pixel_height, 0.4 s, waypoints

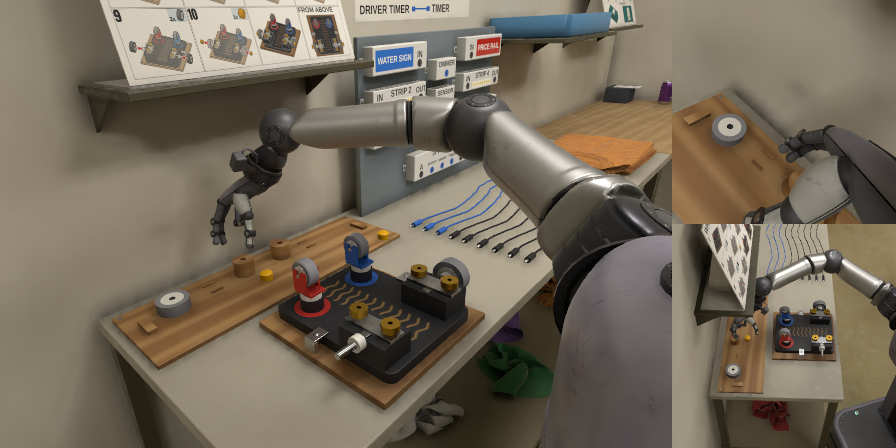R -188 323 686, -7 93 -35, -79 17 59, 66, tips 13 0 105, 20 79 105, 5 78 105, -8 34 55. Base. Camera 426, -2 40 92, 100 5 0

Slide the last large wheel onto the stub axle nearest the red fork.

R167277060540474497501t500499500i500500500m500501500r500500500 B500500500
